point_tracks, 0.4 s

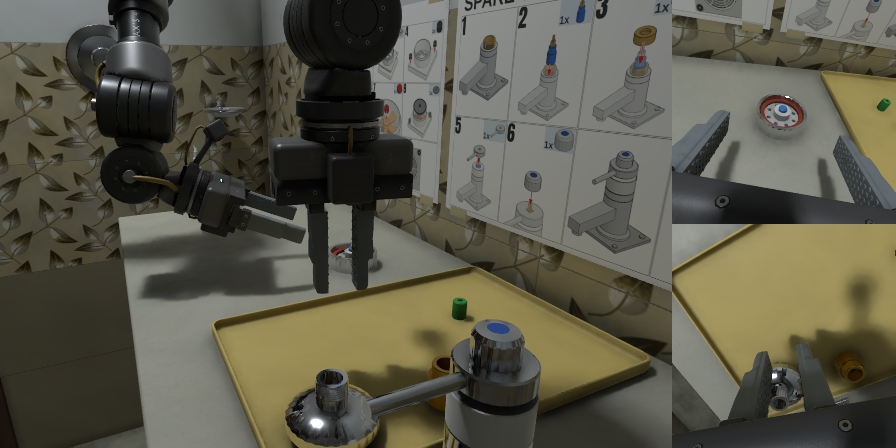R 4 45 418, 0 95 31, 98 -7 20, 24. L -63 -3 656, 91 30 28, 19 29 -94, 96. Camera 264, -1 -95 -30
0: (339.2, 138.0, 0.382)
1: (315.0, 276.6, 0.414)
2: (363.4, 272.1, 0.423)
10: (204.4, 193.5, 0.623)
11: (294.4, 233.8, 0.602)
12: (286.0, 209.7, 0.710)

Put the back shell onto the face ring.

0: (332.0, 172.2, 0.311)
1: (304.1, 338.6, 0.340)
2: (359.8, 327.1, 0.355)
10: (204.4, 193.3, 0.623)
11: (294.3, 233.6, 0.602)
12: (286.0, 209.5, 0.710)
